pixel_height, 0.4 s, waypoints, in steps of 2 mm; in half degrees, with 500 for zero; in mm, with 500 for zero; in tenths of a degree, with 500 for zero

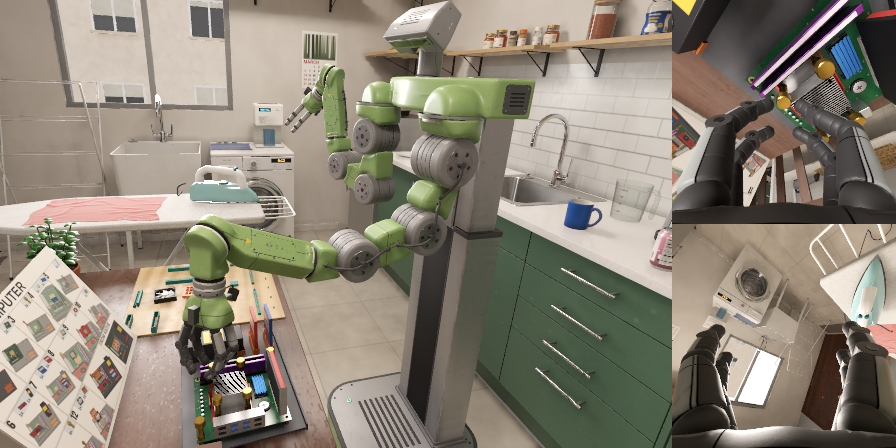R -128 150 1650, -45 62 64, -54 39 -75, 126, tips 18 -74 147, 18 74 147, -18 74 147, -18 -74 147. L -230 536 644, -4 99 -17, 92 -2 -38, 22, tips 19 19 146, 18 -19 147, -18 -19 147, -18 19 146. Base. Camera 1381, 1 34 94, 100 -4 0

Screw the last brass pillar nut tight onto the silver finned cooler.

R301117615t500500500m500500500r500500500 L214364423500395500499t500499500i500500500m500501499r500500500 B500500500
